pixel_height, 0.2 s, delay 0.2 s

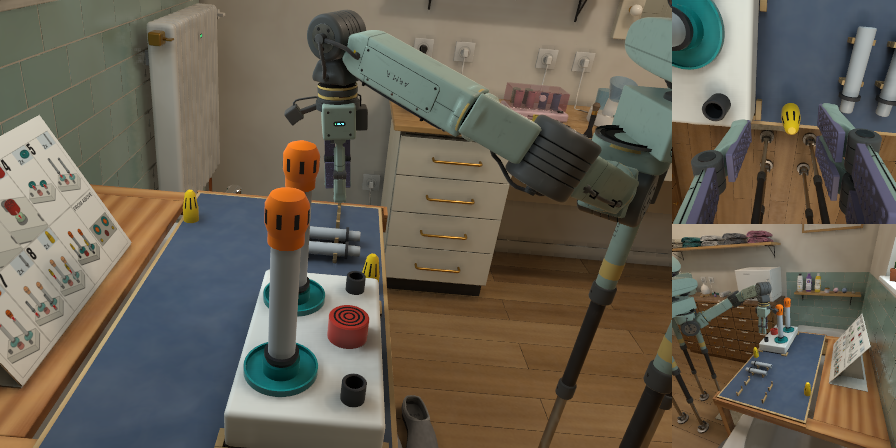R 33 376 879, 9 100 0, -5 0 100, 50. Base. Camera 603, 3 46 89, 100 -8 0

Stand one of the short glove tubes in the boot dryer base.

R329205154501507480500
